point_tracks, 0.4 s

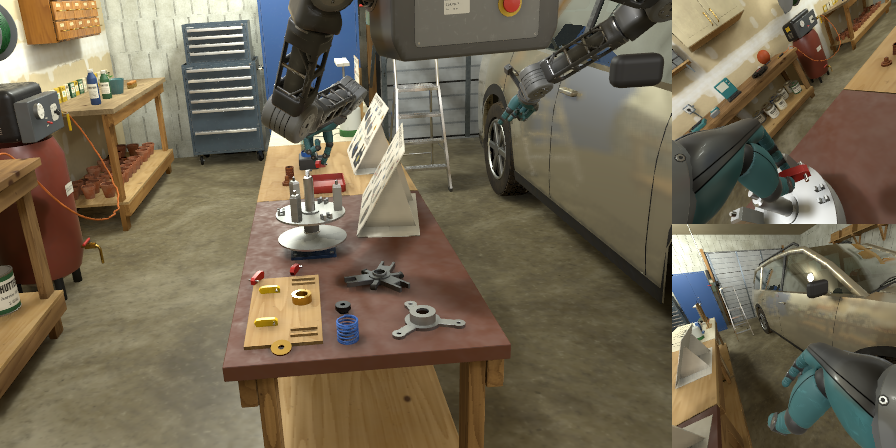R 511 -313 1882, -44 57 70, 69 -29 66, 26, tips 15 18 125, 15 76 126, 6 43 74, -10 41 66. L -49 -184 1819, 4 94 34, 96 6 -29, 1, tips 15 -34 124, 16 -56 126, 7 -45 63, -10 -42 56. Base. Camera 704, -6 -94 -34
0: (531.8, 90.0, 1.798)
1: (501.6, 120.0, 1.866)
2: (509.4, 117.3, 1.897)
3: (0.015, 0.018, 0.125)
4: (0.015, 0.076, 0.126)
5: (0.006, 0.043, 0.074)
6: (-0.010, 0.041, 0.066)
10: (315.8, 118.1, 1.777)
11: (321.5, 159.5, 1.816)
12: (314.6, 159.2, 1.822)
13: (0.015, -0.034, 0.124)
14: (0.016, -0.056, 0.126)
15: (0.007, -0.045, 0.063)
16: (-0.010, -0.042, 0.056)
base: (0.000, 0.000, 0.000)

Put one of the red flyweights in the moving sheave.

0: (531.8, 90.1, 1.798)
1: (501.6, 120.1, 1.866)
2: (509.4, 117.4, 1.897)
5: (0.006, 0.043, 0.073)
10: (317.7, 139.1, 1.799)
11: (322.8, 179.7, 1.836)
12: (316.6, 179.2, 1.844)
13: (0.018, -0.047, 0.120)
14: (0.019, -0.041, 0.120)
16: (-0.010, -0.043, 0.055)
